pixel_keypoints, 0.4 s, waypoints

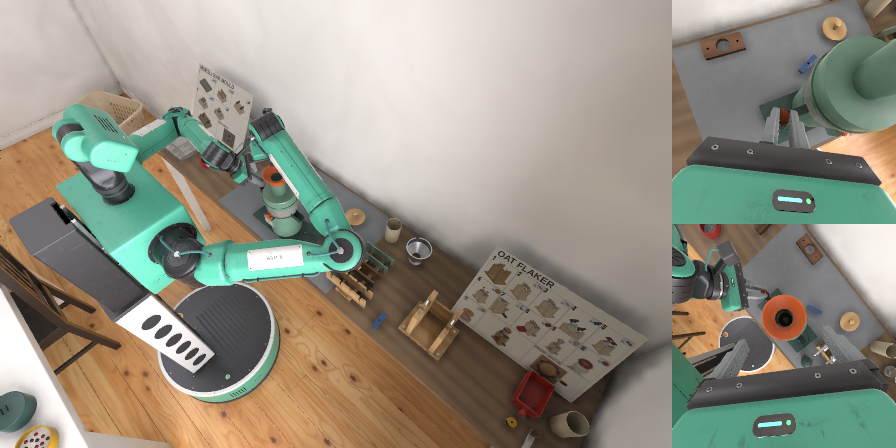R -197 -193 1079, -9 25 96, 96 -25 16, 110. L -292 -165 1313, 56 35 76, 28 78 -56, 14. Base. Camera 1158, -1 -58 -81

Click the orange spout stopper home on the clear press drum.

R434382500 L401415507425440509424434503 B500500500
